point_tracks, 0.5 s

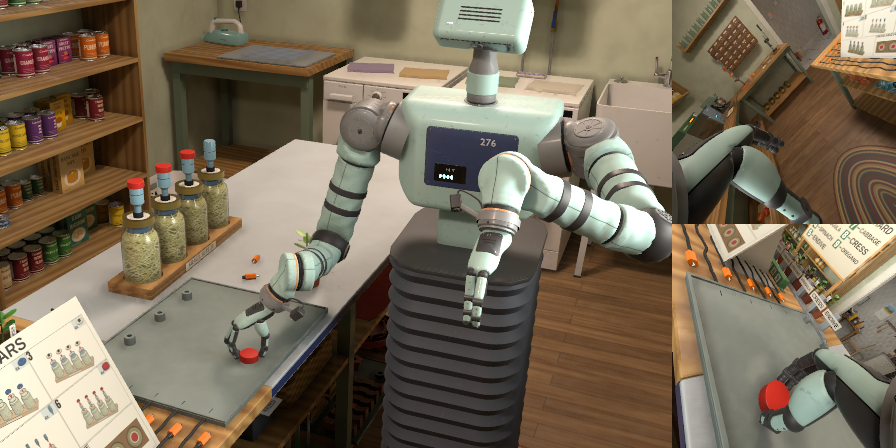R -179 264 1624, -2 92 39, -100 1 -9, 36, tips 13 14 105, 17 63 106, 3 63 105. L 216 124 1214, -2 92 39, 34 -36 87, 81, tips 13 10 103, 18 -89 104, 3 -90 105. Base. Camera 901, 2 -92 -39
0: (246.8, 299.9, 1.577)
1: (261.7, 351.2, 1.626)
2: (234.1, 351.9, 1.621)
3: (0.013, 0.014, 0.105)
4: (0.017, 0.063, 0.106)
5: (0.003, 0.063, 0.105)
10: (482.8, 231.9, 1.168)
11: (481.7, 289.5, 1.258)
12: (469.3, 318.9, 1.171)
13: (0.013, 0.010, 0.103)
14: (0.018, -0.089, 0.104)
15: (0.003, -0.090, 0.105)
base: (0.000, 0.000, 0.000)

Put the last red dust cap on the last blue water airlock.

0: (247.0, 301.1, 1.579)
1: (257.6, 352.5, 1.627)
2: (238.7, 353.0, 1.623)
3: (0.014, 0.022, 0.104)
4: (0.017, 0.057, 0.105)
5: (0.003, 0.060, 0.105)
10: (482.9, 231.8, 1.168)
11: (481.8, 289.6, 1.258)
12: (469.4, 318.8, 1.171)
